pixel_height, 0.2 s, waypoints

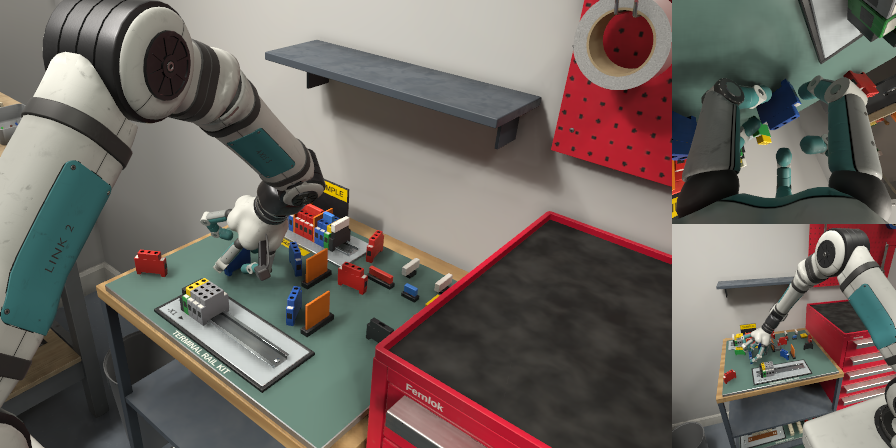R -162 598 923, -47 79 40, -58 -62 53, 44, tips 0 -37 147, 38 -12 147, 16 22 108, -16 22 108, -39 -12 147. Base. Camera 650, 1 50 86, 100 -3 0

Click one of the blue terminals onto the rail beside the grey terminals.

R234248054494500494501t500500500i500500500m500500500r500500500l500500500 B500500500
